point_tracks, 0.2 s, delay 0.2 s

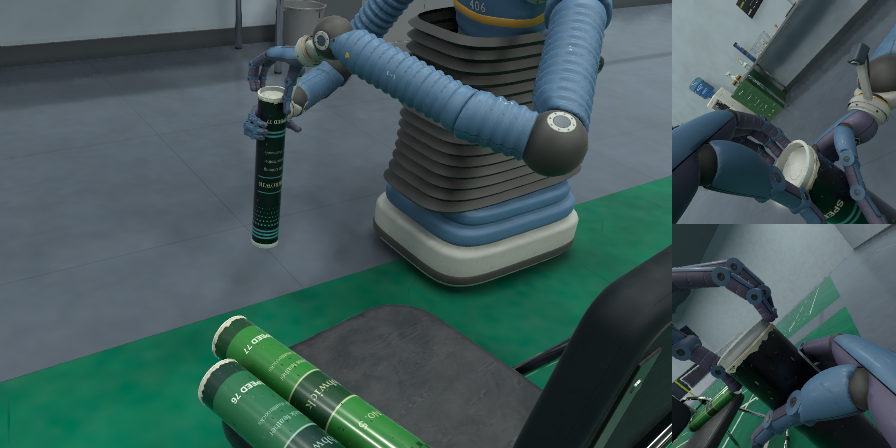R -126 -226 1531, 38 48 -79, -92 10 -38, 63, tips 9 6 145, 22 85 142, 6 82 142, -10 88 137. L -139 -288 1504, -36 72 59, 69 63 -35, 78, tips 16 3 143, 23 -90 142, 6 -89 142, -10 -86 138. Camera 1080, 7 -86 -50
0: (264.9, 107.6, 1.626)
1: (297.3, 124.3, 1.547)
2: (263.1, 126.0, 1.515)
3: (0.009, 0.006, 0.145)
4: (0.022, 0.085, 0.142)
5: (0.006, 0.082, 0.142)
6: (-0.010, 0.088, 0.137)
10: (290.5, 49.8, 1.434)
11: (287.9, 108.5, 1.487)
12: (259.5, 84.2, 1.522)
13: (0.016, 0.003, 0.143)
14: (0.023, -0.090, 0.142)
15: (0.006, -0.089, 0.142)
16: (-0.010, -0.086, 0.138)

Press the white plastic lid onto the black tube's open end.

0: (265.0, 107.3, 1.626)
1: (294.3, 124.3, 1.544)
2: (266.4, 125.6, 1.518)
3: (0.011, 0.024, 0.147)
4: (0.022, 0.067, 0.140)
5: (0.006, 0.076, 0.141)
6: (-0.010, 0.082, 0.136)
10: (290.5, 48.4, 1.435)
11: (285.4, 105.6, 1.488)
12: (261.2, 85.6, 1.517)
13: (0.015, -0.002, 0.145)
14: (0.023, -0.084, 0.142)
15: (0.006, -0.087, 0.142)
